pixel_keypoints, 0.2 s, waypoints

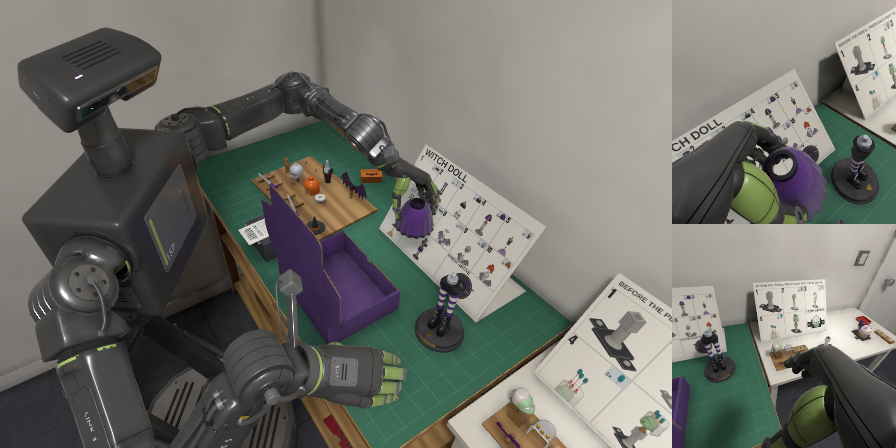R 33 211 667, 7 30 95, 99 7 -10, 96, tips 15 -12 123, 21 106 124, 4 106 125, -13 107 122, -28 104 102. L 185 -28 1020, 10 92 38, -96 18 -20, 68, tips 15 -7 124, 21 -89 126, 4 -91 125, -12 -84 122, -28 -86 109. Base. Camera 954, -1 -74 -68

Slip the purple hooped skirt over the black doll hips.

R518705500483698500558709500 L591424465576505469607497464t500490500i500507500m500504500r500500500l500500500 B500500500
